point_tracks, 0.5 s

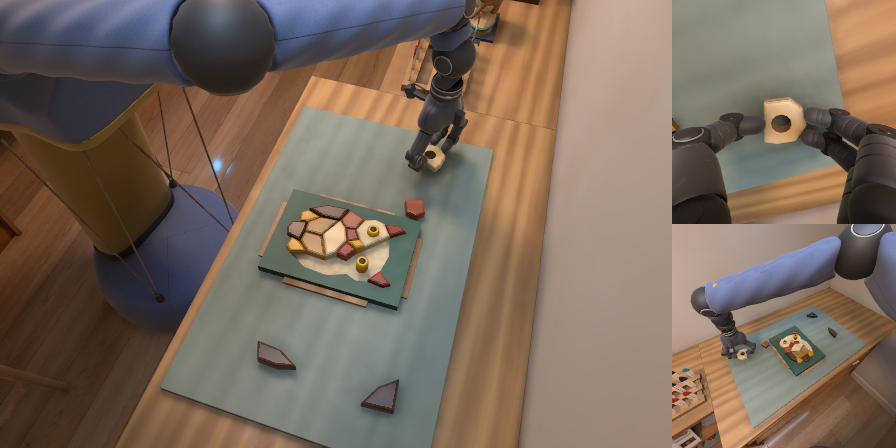R 208 -152 1130, 0 56 83, 67 -62 41, 43, tips 0 -33 159, 15 32 160, -15 32 160. Base. Camera 893, 0 -56 -83
0: (439.0, 113.8, 1.030)
1: (421.2, 162.1, 1.117)
2: (438.2, 146.0, 1.143)
3: (0.000, -0.033, 0.159)
4: (0.015, 0.032, 0.160)
5: (-0.015, 0.032, 0.160)
base: (0.000, 0.000, 0.000)

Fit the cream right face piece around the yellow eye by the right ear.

0: (434.5, 112.8, 0.989)
1: (421.1, 162.4, 1.076)
2: (428.9, 146.9, 1.101)
3: (0.000, -0.027, 0.156)
4: (0.015, 0.028, 0.159)
5: (-0.015, 0.027, 0.158)
